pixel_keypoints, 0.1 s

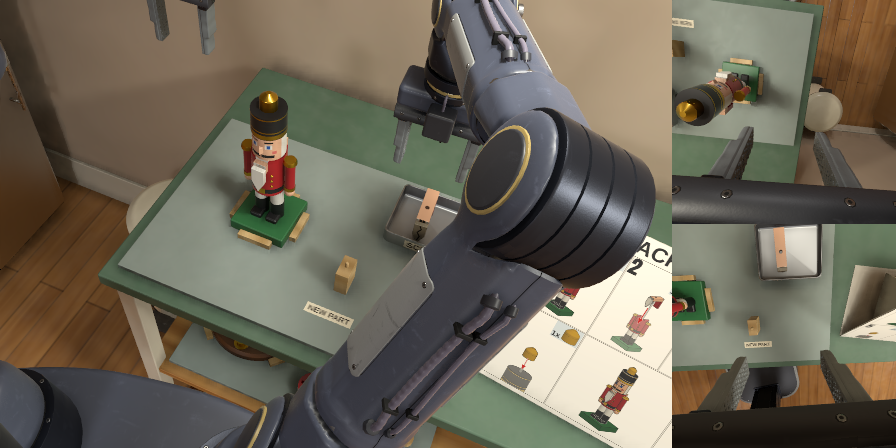R 121 -80 816, -8 61 79, 93 32 -16, 72. L -208 -258 880, -7 61 79, -93 -32 17, 60. Base. Camera 898, 8 -61 -79

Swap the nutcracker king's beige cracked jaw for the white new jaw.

R614296500559389500628422500 L335117502321207501372230502 B500500500
